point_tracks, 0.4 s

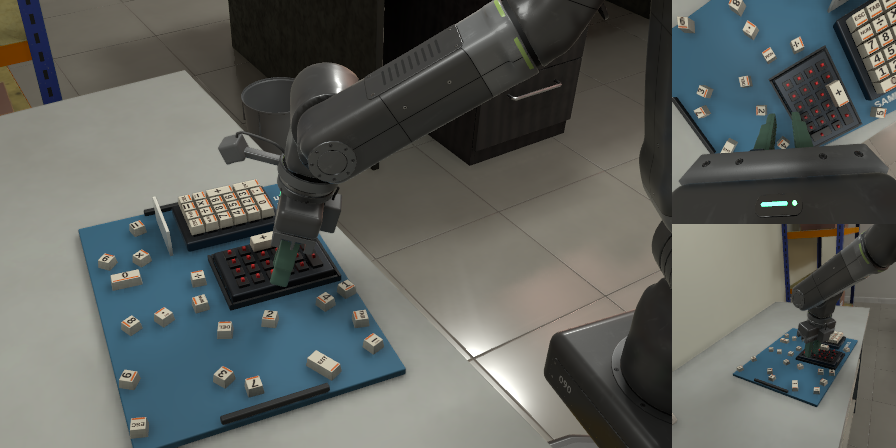R -64 51 963, -25 76 60, 5 -61 79, 22. Base. Camera 685, -1 -80 -60
0: (303.8, 186.6, 0.891)
1: (279.4, 277.5, 0.946)
2: (282.8, 255.0, 0.979)
base: (0.000, 0.000, 0.000)

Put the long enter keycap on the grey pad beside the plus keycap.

0: (332.7, 248.6, 0.815)
1: (299.5, 332.6, 0.883)
2: (319.1, 310.0, 0.912)
